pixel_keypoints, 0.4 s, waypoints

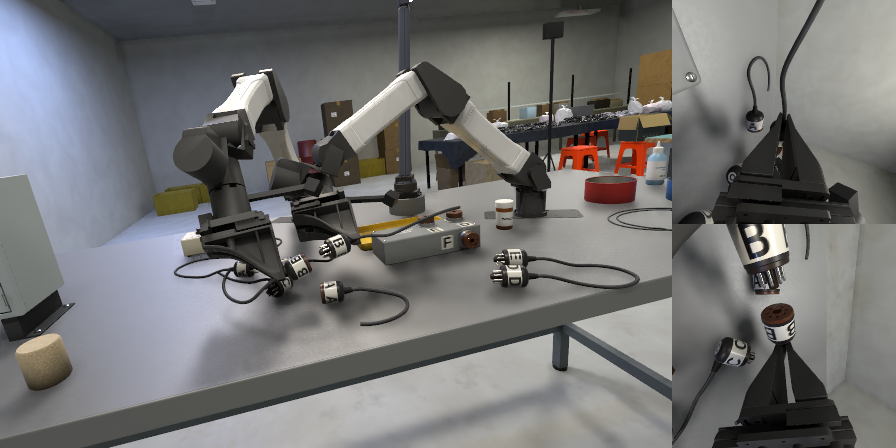R -83 72 524, 30 91 -30, 14 -35 -93, 7. L 31 21 559, 13 56 -82, -18 -80 -57, 7. Camera 250, -12 -96 -26

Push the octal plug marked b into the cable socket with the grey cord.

R426457497446566491446561503 L504463498514513502516528494
